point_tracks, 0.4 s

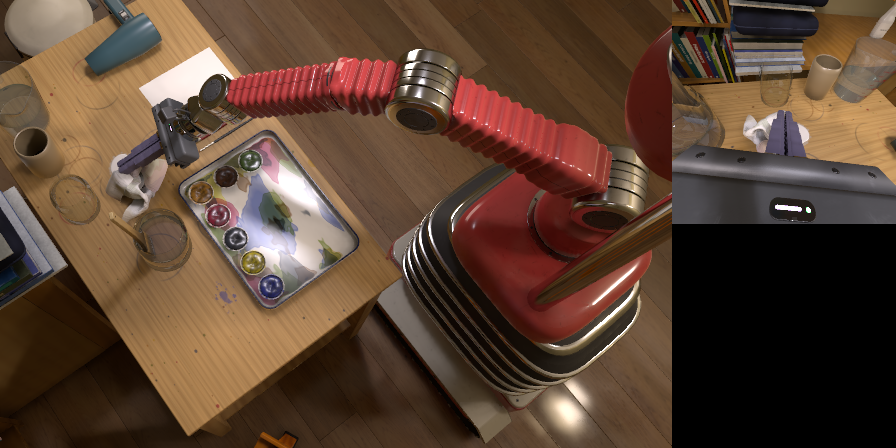R -430 -118 1415, -81 43 40, -33 -90 29, 2. Camera 2126, 7 -32 -94
0: (166.9, 137.3, 1.367)
1: (126.4, 169.9, 1.412)
2: (123.9, 160.6, 1.418)

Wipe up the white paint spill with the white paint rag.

0: (162.2, 133.2, 1.406)
1: (122.0, 163.2, 1.451)
2: (120.0, 154.8, 1.457)
